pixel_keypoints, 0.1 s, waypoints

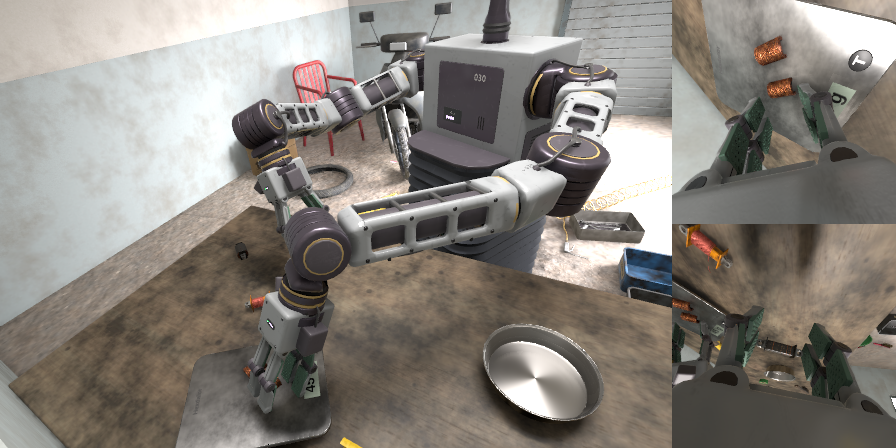R -52 21 693, 40 90 18, 75 -44 49, 61. L -84 233 509, -26 91 33, 73 -4 68, 46. Camera 1415, -11 -82 -56

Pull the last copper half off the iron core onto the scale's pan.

R448433500458528502488503498 L460635501461723504421748498
